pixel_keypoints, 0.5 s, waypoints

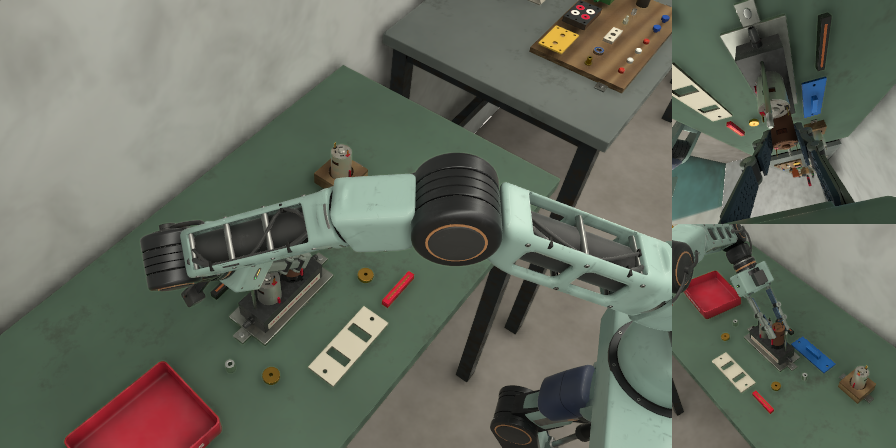R -77 45 1070, 44 0 90, -78 -50 38, 38. Base. Camera 1841, 1 -62 -79

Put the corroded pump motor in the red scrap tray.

R435554433490561441464536439 B500500500
